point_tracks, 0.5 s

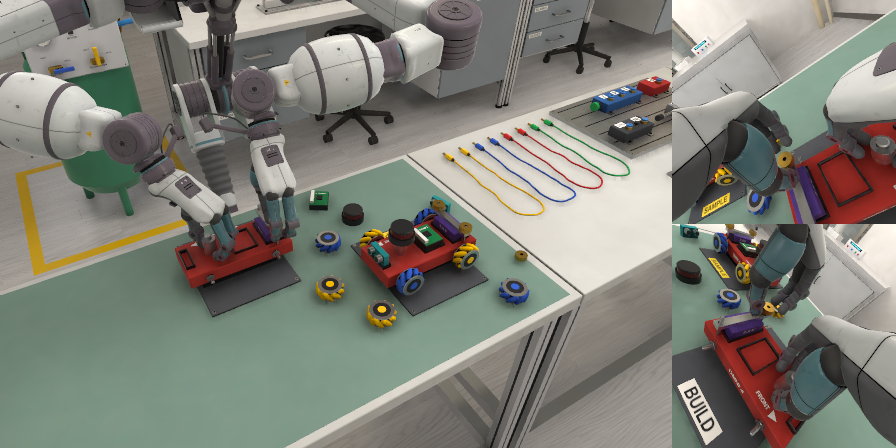R -249 41 1054, 1 76 65, 86 32 -40, 28, tips 22 35 152, 33 83 154, 9 84 154. L -121 -1 1048, 0 79 61, -48 -53 70, 35, tips 22 -30 153, 34 -86 154, 9 -86 154. Base. Camera 780, -1 -77 -64
0: (199.6, 195.7, 0.976)
1: (201.1, 239.5, 1.063)
2: (219.4, 247.6, 1.044)
3: (0.022, 0.035, 0.152)
4: (0.033, 0.083, 0.154)
5: (0.009, 0.084, 0.154)
10: (269.5, 170.8, 0.975)
11: (268.7, 215.1, 1.067)
12: (279.8, 230.0, 1.028)
13: (0.022, -0.030, 0.153)
14: (0.034, -0.086, 0.154)
15: (0.009, -0.086, 0.154)
base: (0.000, 0.000, 0.000)

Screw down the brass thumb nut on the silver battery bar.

0: (199.8, 200.4, 0.983)
1: (200.1, 243.0, 1.071)
2: (220.1, 252.1, 1.050)
3: (0.022, 0.032, 0.153)
4: (0.033, 0.085, 0.155)
10: (267.0, 171.5, 0.975)
11: (265.9, 216.4, 1.066)
12: (282.0, 229.1, 1.032)
14: (0.033, -0.086, 0.155)
15: (0.009, -0.087, 0.154)
